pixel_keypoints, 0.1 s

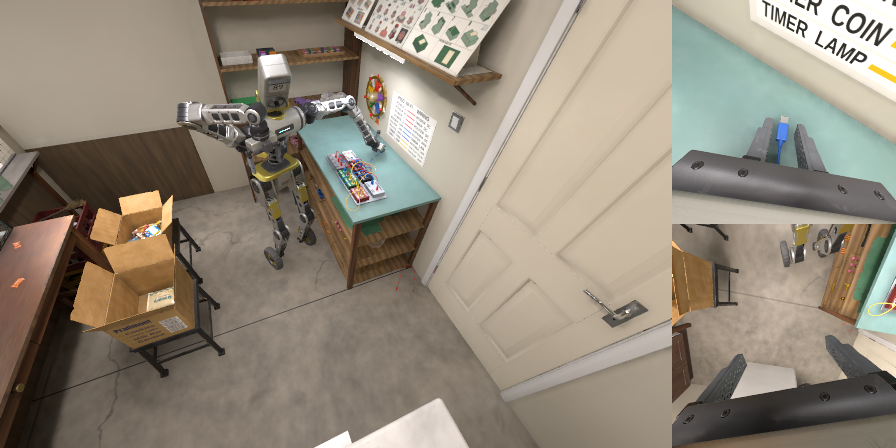R -282 -242 1057, -2 68 73, 71 -51 49, 110. L 346 -567 1965, 51 3 86, 73 51 -45, 31. Base. Camera 1882, 2 -68 -73

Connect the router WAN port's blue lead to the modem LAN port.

R425369500 L538382504
